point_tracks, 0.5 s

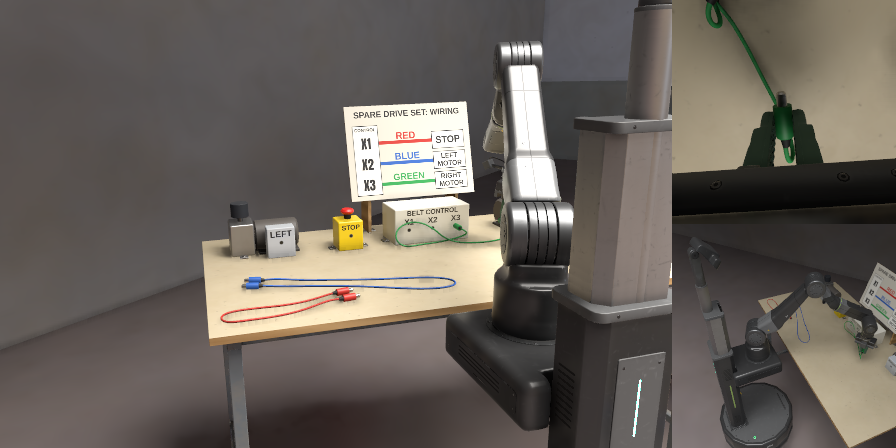R 493 -14 1677, -8 93 35, 66 -21 72, 15. Base. Camera 509, -3 -97 -26
0: (512.1, 178.6, 1.635)
1: (501.4, 219.3, 1.664)
2: (506.9, 216.9, 1.689)
base: (0.000, 0.000, 0.000)

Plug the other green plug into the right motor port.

0: (538.9, 176.3, 1.654)
1: (529.1, 215.5, 1.696)
2: (534.2, 214.5, 1.705)
